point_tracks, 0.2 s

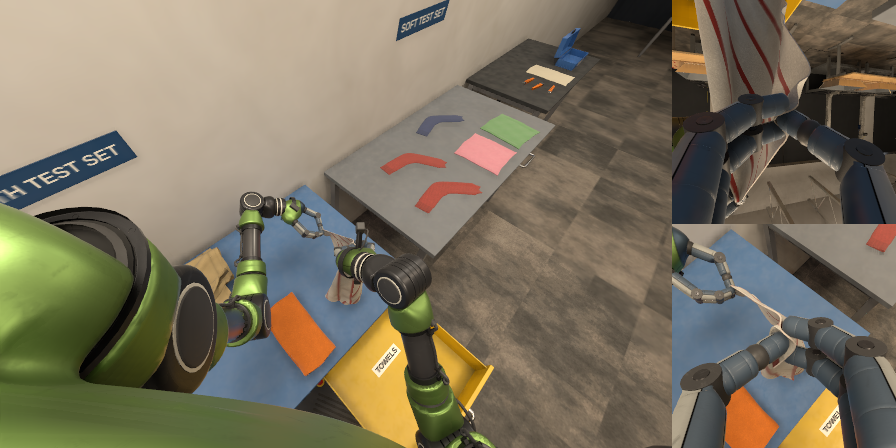R 47 61 657, 1 -16 99, 100 -1 -2, 0, tips 0 -5 141, 12 8 145, -12 4 143. L -53 26 859, 80 59 14, 48 -75 46, 0, tips 0 3 142, 12 -5 144, -12 -4 144. Base. Head 20 55. Camera 1823, 0 -57 -82
0: (356.2, 260.9, 0.539)
1: (349.2, 246.6, 0.657)
2: (356.9, 246.6, 0.657)
3: (0.000, -0.005, 0.141)
4: (0.012, 0.008, 0.145)
5: (-0.012, 0.004, 0.143)
10: (290.4, 209.4, 0.842)
11: (320.9, 228.3, 0.864)
12: (318.0, 232.8, 0.855)
13: (0.000, 0.003, 0.142)
14: (0.012, -0.005, 0.144)
15: (-0.012, -0.004, 0.144)
base: (0.000, 0.000, 0.000)
head: (0.349, 0.959)

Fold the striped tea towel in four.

0: (359.1, 265.1, 0.537)
1: (348.4, 250.5, 0.655)
2: (356.1, 249.7, 0.656)
3: (0.000, 0.016, 0.128)
4: (0.012, -0.012, 0.135)
5: (-0.012, -0.012, 0.135)
10: (286.7, 205.7, 0.829)
11: (316.5, 226.6, 0.854)
12: (313.2, 231.1, 0.845)
13: (0.000, -0.017, 0.129)
14: (0.012, 0.013, 0.135)
15: (-0.012, 0.012, 0.135)
